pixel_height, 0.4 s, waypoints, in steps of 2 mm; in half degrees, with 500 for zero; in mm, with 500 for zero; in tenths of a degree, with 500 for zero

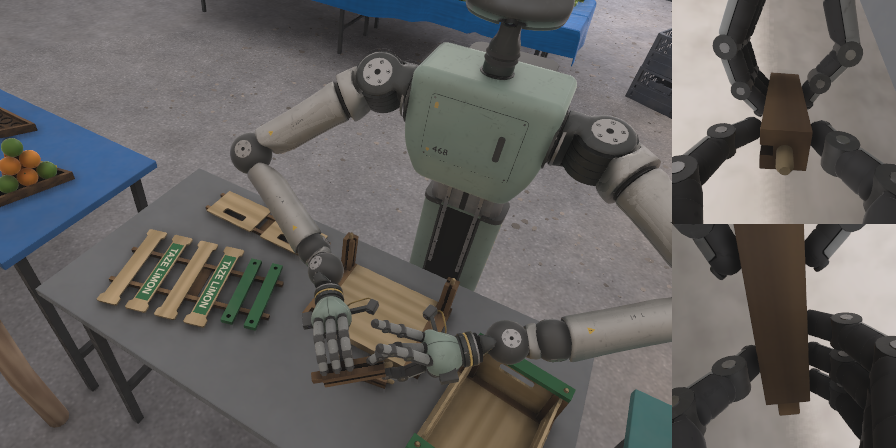R 51 794 449, 11 1 -99, -22 -98 -3, 23, tips 0 -21 144, 23 19 146, 0 19 146, -23 20 146. L 121 778 451, -97 21 -11, 21 98 6, 29, tips 0 25 145, 23 -103 129, 0 -22 147, -23 -102 129. Base. Camera 1827, 4 69 72, 100 -6 0

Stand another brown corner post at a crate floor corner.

R337369517501500501486t500525488i500485495m500484494r500485495 L371365523500500500479t500471487i500507506m500541477r500506505 B499500500
